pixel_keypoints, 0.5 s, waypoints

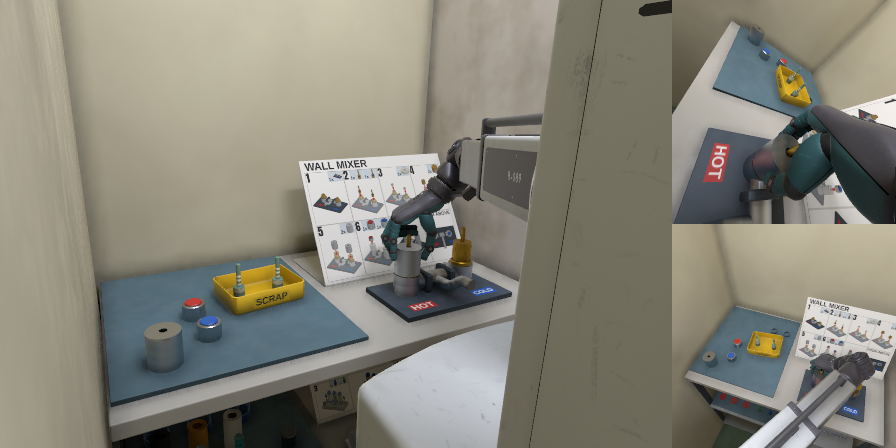R 152 62 983, -2 96 28, -100 -2 -2, 50, tips 15 14 122, 24 78 123, 7 79 123, -9 31 77, -18 32 69. Base. Camera 433, 2 -96 -28

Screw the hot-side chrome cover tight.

R574460500583546491558540510t501516497i499491499m500489497r500498493l502498492 B500500500
